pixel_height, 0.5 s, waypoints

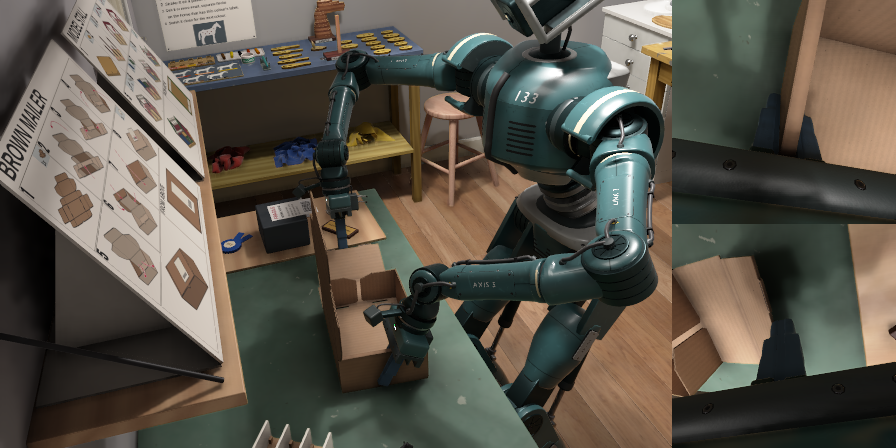R -56 829 1273, 4 94 -33, -14 33 93, 0. L 13 861 879, -44 90 -7, -14 1 99, 9. Base. Camera 884, -4 52 85, 100 9 0

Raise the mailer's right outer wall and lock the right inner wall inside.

R345247082521500502501 L383378012499501503497 B500500500
